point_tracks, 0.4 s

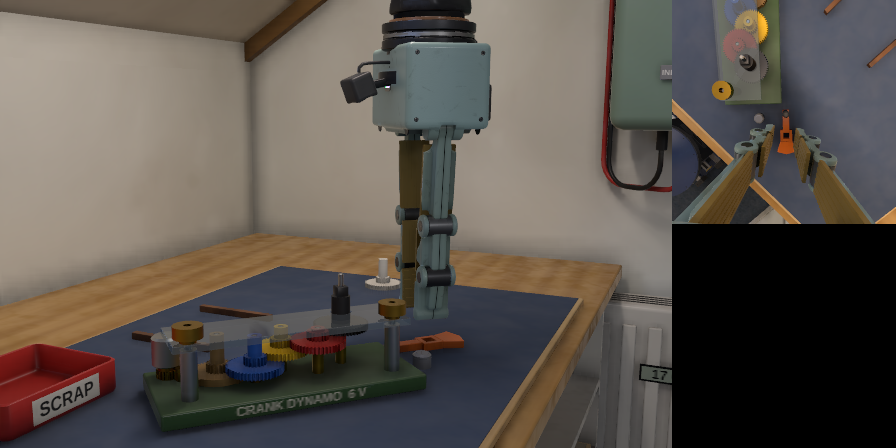R 89 66 756, 0 99 16, -22 -16 96, 34. Camera 259, 0 -99 -16
0: (424.7, 170.2, 0.736)
1: (431.5, 294.8, 0.730)
2: (413.7, 281.9, 0.782)

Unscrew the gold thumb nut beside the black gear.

0: (413.5, 125.8, 0.693)
1: (412.7, 258.0, 0.685)
2: (411.0, 246.9, 0.738)
